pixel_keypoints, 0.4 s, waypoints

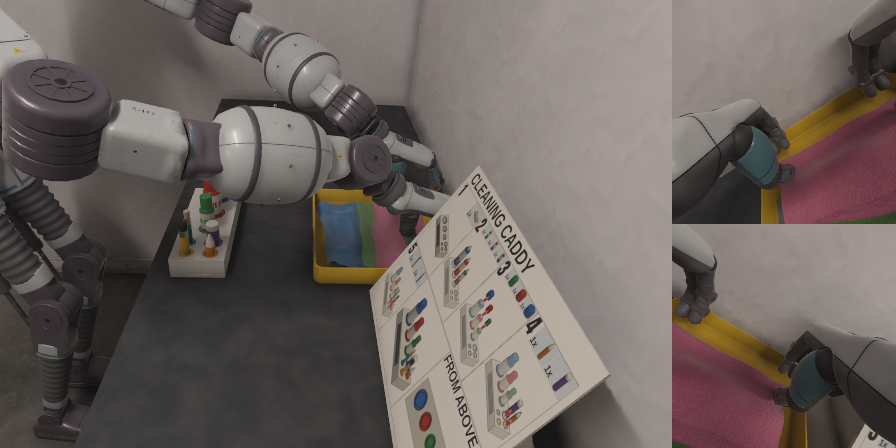R 187 53 985, 16 82 55, 99 -14 -7, 28, tips 21 34 153, 30 82 154, 6 82 154. L 180 -54 1151, 15 83 54, -99 14 6, 28, tips 22 -34 153, 30 -82 154, 6 -82 155. Base. Camera 611, 6 -84 -54

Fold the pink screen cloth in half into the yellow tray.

R579402451578491455607480450t500499500i500502500m500501501 L562337458564417460586408457t500501500i500499500m500499500 B500500500
